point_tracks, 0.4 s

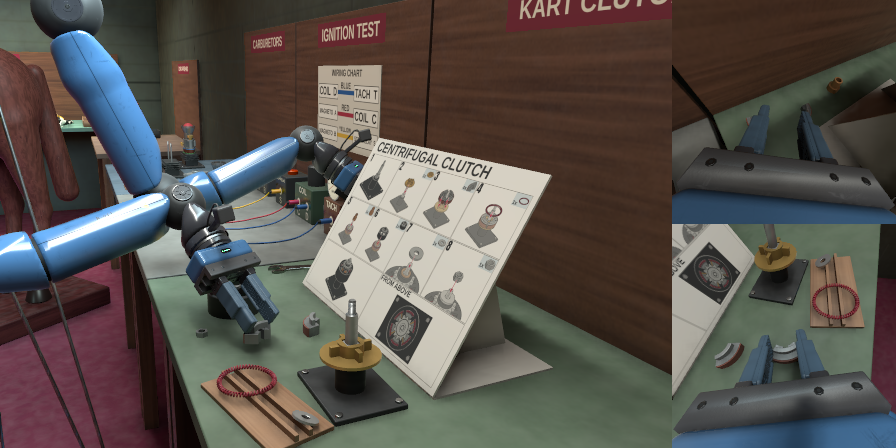R -113 135 840, 59 73 -35, -65 18 -74, 33. L 115 -38 1210, 80 59 -7, -26 24 -94, 39. Base. Camera 1234, 2 -97 -25
0: (214.5, 254.0, 0.881)
1: (270.8, 310.4, 0.859)
2: (243.6, 321.2, 0.820)
10: (344.1, 171.3, 1.218)
11: (387.7, 208.0, 1.182)
12: (392.5, 202.1, 1.237)
base: (0.000, 0.000, 0.000)

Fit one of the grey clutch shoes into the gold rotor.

0: (254.5, 225.5, 0.843)
1: (305.3, 288.0, 0.802)
2: (276.6, 295.3, 0.774)
10: (368.0, 193.6, 1.182)
11: (411.9, 233.5, 1.142)
12: (417.4, 226.3, 1.196)
